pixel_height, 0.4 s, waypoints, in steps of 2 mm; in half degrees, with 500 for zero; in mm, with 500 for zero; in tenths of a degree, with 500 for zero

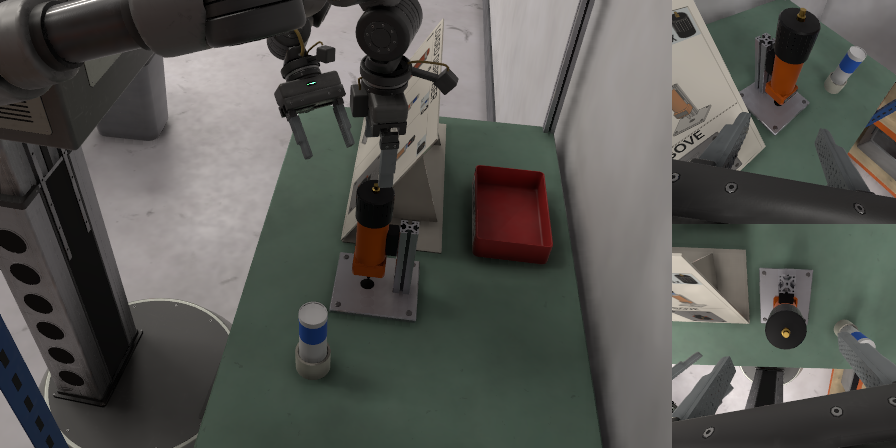R 79 622 797, 0 100 0, 12 0 -99, 110. L 3 716 935, 35 63 -70, -89 0 -45, 70. Base. Camera 1704, 2 70 72, 100 -2 0

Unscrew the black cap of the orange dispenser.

R374201493500517501470 L327145494 B500500500
